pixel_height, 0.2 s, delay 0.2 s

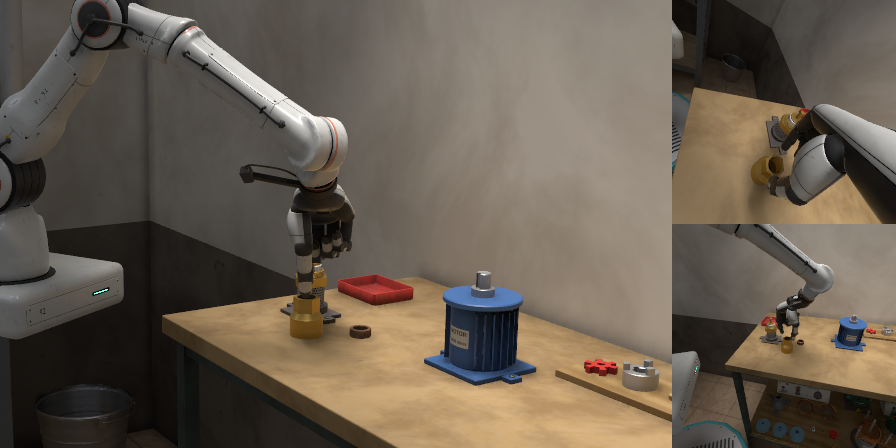R -43 486 1903, 0 100 -1, 5 1 100, 33, tips 21 29 176, 21 104 178, 9 62 105, -14 57 94, -31 55 85. Base. Camera 585, 0 20 98, 100 -2 0

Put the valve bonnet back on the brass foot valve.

R306291079501504500495t500504500i500496500m500500500r500500500l500500500 B500500500
